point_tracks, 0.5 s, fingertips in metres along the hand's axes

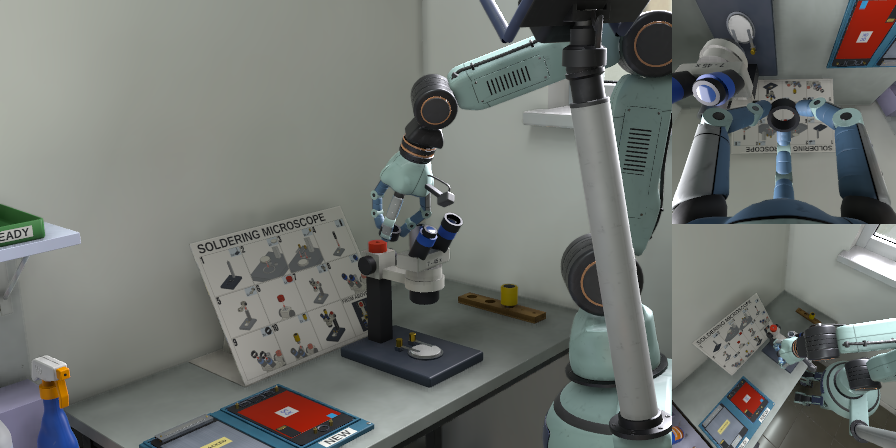R 97 7 1513, -25 83 50, -95 -11 -30, 31, tips 0 -24 146, 21 11 145, -19 11 146. Base. Camera 673, -4 -97 -24
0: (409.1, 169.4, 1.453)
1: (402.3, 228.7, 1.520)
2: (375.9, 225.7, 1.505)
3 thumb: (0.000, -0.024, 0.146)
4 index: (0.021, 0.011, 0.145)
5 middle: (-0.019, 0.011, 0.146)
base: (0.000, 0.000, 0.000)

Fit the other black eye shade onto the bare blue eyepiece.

0: (462.2, 149.2, 1.453)
1: (444.2, 205.5, 1.525)
2: (426.5, 202.6, 1.512)
3 thumb: (0.000, -0.015, 0.142)
4 index: (0.009, 0.004, 0.140)
5 middle: (-0.006, 0.004, 0.140)
